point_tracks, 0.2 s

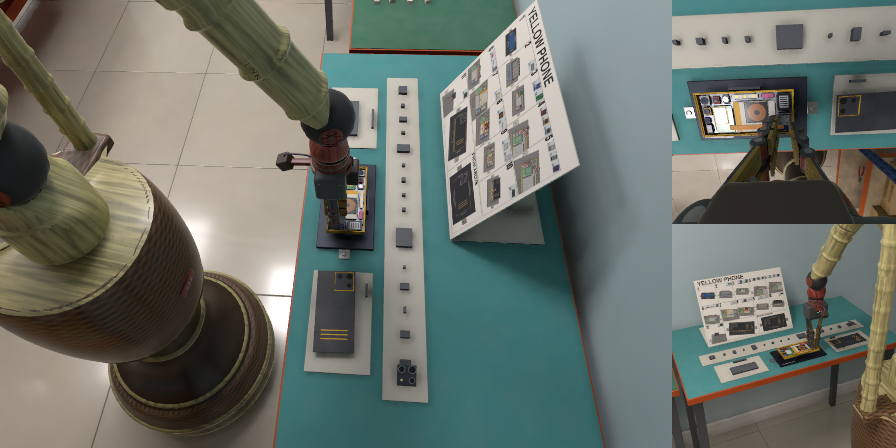R -2 -18 901, 4 50 86, -6 86 -50, 17. Base. Camera 835, -3 -50 -86
0: (331.5, 178.9, 0.797)
1: (334.8, 206.0, 0.910)
2: (333.6, 221.9, 0.892)
base: (0.000, 0.000, 0.000)

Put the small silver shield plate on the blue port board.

0: (330.8, 181.0, 0.801)
1: (334.1, 209.1, 0.913)
2: (333.1, 222.5, 0.897)
